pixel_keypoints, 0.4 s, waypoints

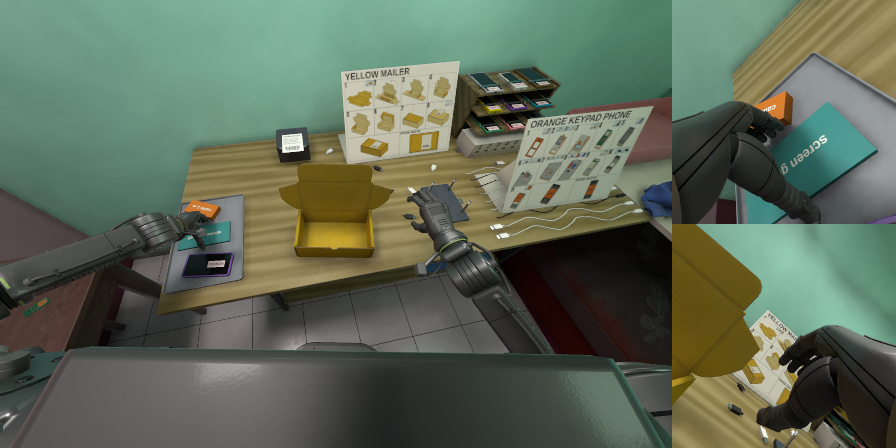R 194 -30 563, -17 -19 97, -17 -96 -22, 50, tips 12 8 105, 17 71 105, 3 71 105, -10 71 102, -23 73 92. L -399 27 678, 0 52 85, 22 83 -51, 81, tips 12 10 103, 18 -88 104, 3 -89 105, -10 -90 102, -23 -85 87. Base. Head 1 57. Camera 610, 0 -54 -84

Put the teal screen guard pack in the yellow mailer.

R605493500577502502574458499t500500500i500501500m500500500r500500500 L348482517369537515371494514t500500500i500500500m500500500r500500500l499497499 B500500500 E499500
